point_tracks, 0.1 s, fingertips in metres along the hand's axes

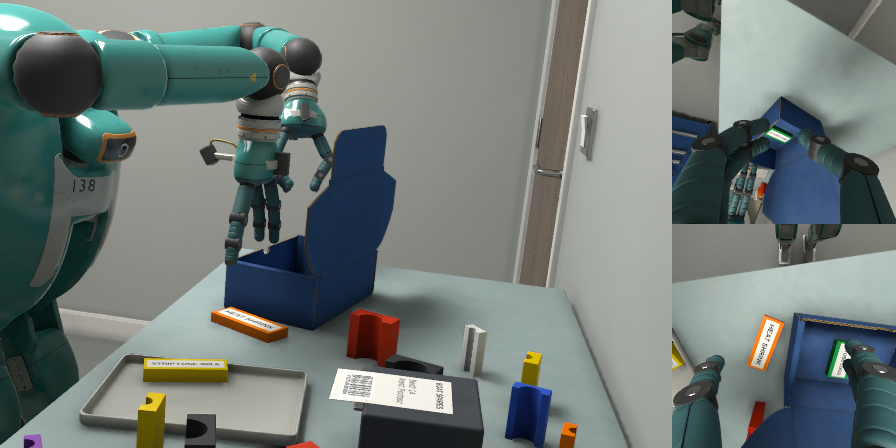R -120 26 1173, -9 97 21, 24 -19 95, 126, tips 0 -76 146, 12 74 147, -12 74 147. L -61 -73 1453, 1 97 -23, 98 4 20, 30, tips 0 24 146, 12 -23 146, -12 -23 146. Base. Camera 393, 9 -97 -21
0: (255.8, 157.3, 1.147)
1: (231.2, 253.2, 1.103)
2: (266.0, 231.5, 1.242)
3 thumb: (0.000, -0.076, 0.146)
4 index: (0.012, 0.074, 0.147)
5 middle: (-0.012, 0.074, 0.147)
10: (300.2, 116.4, 1.481)
11: (314.2, 182.0, 1.458)
12: (285.9, 180.5, 1.448)
13 thumb: (0.000, 0.024, 0.146)
14 index: (0.012, -0.023, 0.146)
15 middle: (-0.012, -0.023, 0.146)
base: (0.000, 0.000, 0.000)

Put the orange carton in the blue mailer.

0: (245.1, 158.6, 1.126)
1: (227.0, 257.4, 1.080)
2: (249.5, 233.2, 1.222)
3 thumb: (0.000, -0.075, 0.146)
10: (300.3, 116.5, 1.481)
11: (314.2, 182.1, 1.459)
12: (286.1, 180.7, 1.448)
13 thumb: (0.000, 0.024, 0.145)
15 middle: (-0.012, -0.022, 0.146)
